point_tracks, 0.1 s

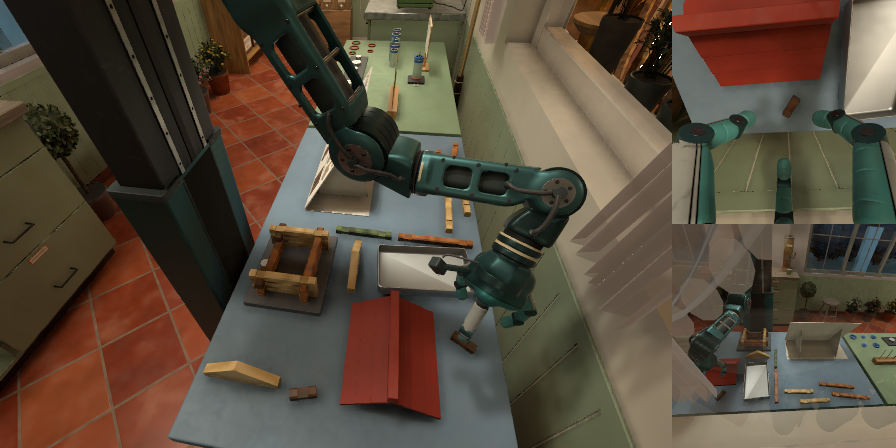R 246 159 568, 3 70 71, 67 -54 51, 75, tips 0 -46 153, 40 23 152, -40 23 152. Base. Camera 666, -3 -70 -71
0: (500.2, 274.0, 0.483)
1: (464.1, 334.6, 0.544)
2: (489.2, 297.1, 0.593)
3: (0.000, -0.046, 0.153)
4: (0.040, 0.023, 0.152)
5: (-0.040, 0.023, 0.152)
base: (0.000, 0.000, 0.000)

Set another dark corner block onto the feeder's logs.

0: (495.0, 283.1, 0.500)
1: (460.5, 340.9, 0.561)
2: (485.3, 303.9, 0.609)
3: (0.000, -0.045, 0.153)
